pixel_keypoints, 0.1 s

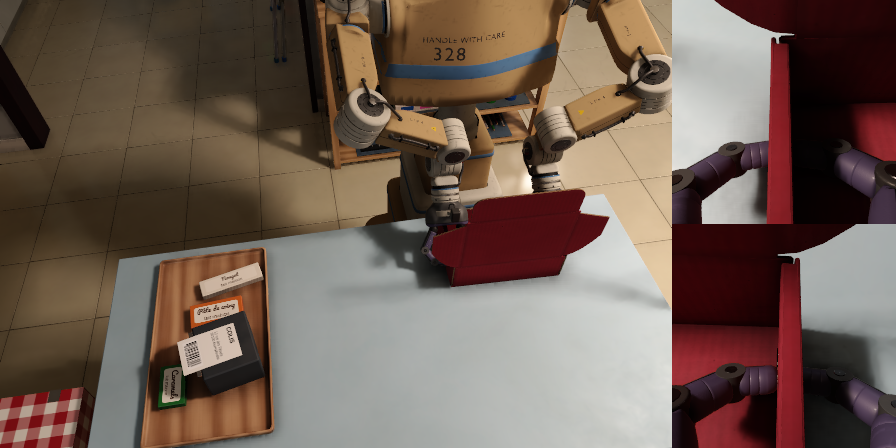R 252 96 1256, 8 99 11, -100 8 -1, 5, tips 0 -10 127, 0 11 128. L 480 69 1254, 13 99 9, -99 13 -1, 4, tips 0 11 130, 0 -10 131. Base. Camera 1054, -7 -64 -76

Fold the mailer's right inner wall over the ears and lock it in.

R609488509618566507604568507t500498500i500502500 L709465500708546500721544500t500503500i500498500 B500500500
